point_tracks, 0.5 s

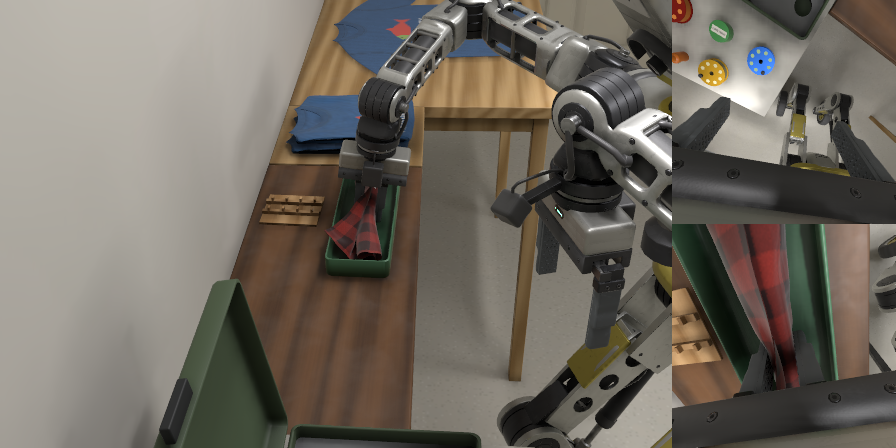R 55 -20 1435, -8 82 57, 99 14 -6, 22. L 236 73 858, 4 83 56, -20 -54 82, 110. Camera 808, -4 -83 -56
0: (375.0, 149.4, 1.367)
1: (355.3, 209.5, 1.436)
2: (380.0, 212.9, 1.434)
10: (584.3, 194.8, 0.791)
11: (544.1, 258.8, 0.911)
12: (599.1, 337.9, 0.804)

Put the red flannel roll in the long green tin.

0: (368.1, 149.6, 1.368)
1: (344.2, 209.1, 1.438)
2: (377.6, 213.7, 1.435)
10: (584.3, 195.0, 0.791)
11: (544.1, 258.9, 0.911)
12: (599.0, 338.1, 0.804)
